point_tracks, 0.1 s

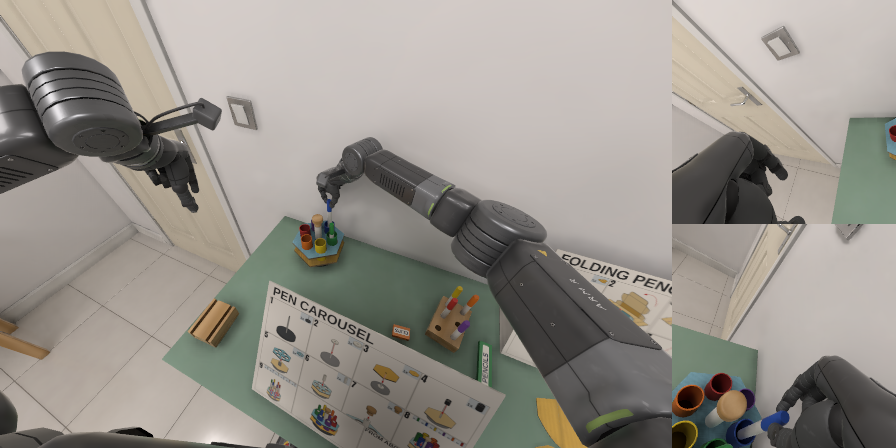R -19 -66 729, 0 69 73, -65 -55 52, 2, tips 16 35 124, 16 61 125, 7 45 63, -10 43 55, -22 42 51. L -264 -52 450, 0 69 72, 34 68 -65, 26, tips 15 -19 124, 15 -75 126, 7 -43 74, -10 -40 66, -22 -39 59. Base. Head 5 46. Camera 689, 0 -69 -72
0: (327.4, 166.8, 0.642)
1: (330.9, 202.9, 0.723)
2: (326.2, 199.2, 0.735)
3: (0.016, 0.035, 0.124)
4: (0.016, 0.061, 0.125)
5: (0.007, 0.045, 0.063)
6: (-0.010, 0.043, 0.055)
7: (-0.022, 0.042, 0.051)
10: (158.2, 132.4, 0.363)
11: (191.8, 202.4, 0.435)
12: (192.7, 187.5, 0.464)
13: (0.015, -0.019, 0.124)
14: (0.015, -0.075, 0.126)
15: (0.007, -0.043, 0.074)
16: (-0.010, -0.040, 0.066)
17: (-0.022, -0.039, 0.059)
base: (0.000, 0.000, 0.000)
head: (0.088, 0.803)

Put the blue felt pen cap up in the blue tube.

0: (327.7, 176.8, 0.664)
1: (330.8, 210.6, 0.746)
2: (326.6, 207.2, 0.756)
3: (0.017, 0.046, 0.121)
4: (0.017, 0.051, 0.121)
6: (-0.010, 0.042, 0.056)
10: (158.2, 132.5, 0.363)
11: (191.7, 202.5, 0.435)
12: (192.6, 187.5, 0.464)
14: (0.015, -0.076, 0.126)
17: (-0.021, -0.039, 0.059)
head: (0.088, 0.802)
